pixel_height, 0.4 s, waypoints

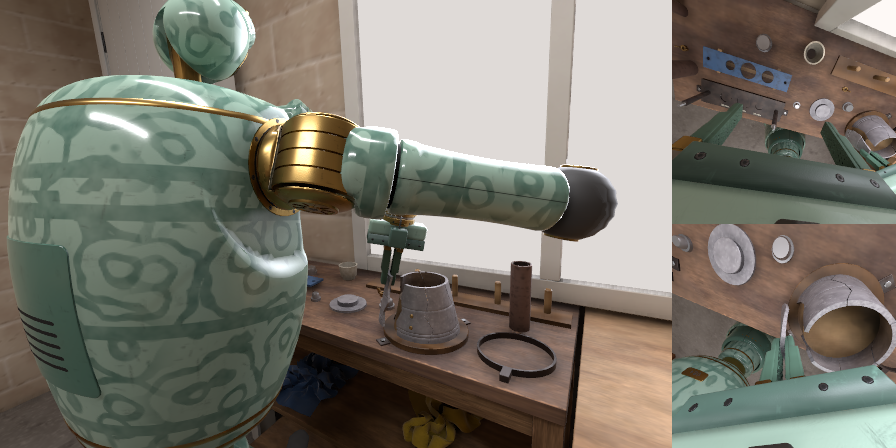R 90 249 666, -20 98 2, 98 20 -6, 5. L -97 88 959, 0 100 0, 84 0 -55, 110. Base. Camera 371, -1 19 98, 100 7 0

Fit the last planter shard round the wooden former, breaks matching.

R389280116500501500495 L303192283 B500500500
